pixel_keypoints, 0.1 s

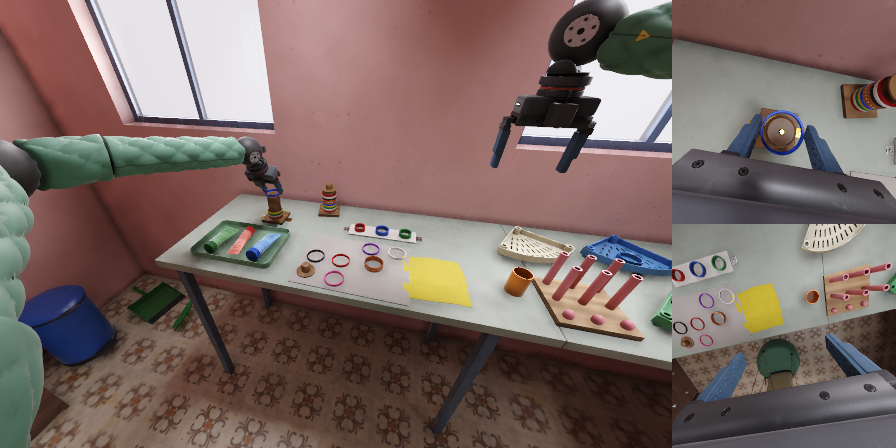R 389 -123 494, 0 84 54, 97 13 -21, 110. L -249 -135 959, 15 46 87, 96 15 -24, 59. Base. Camera 542, 0 -84 -55

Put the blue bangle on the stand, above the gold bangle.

R719309501655405501727412501 L425431523445461522430458519 B500500500
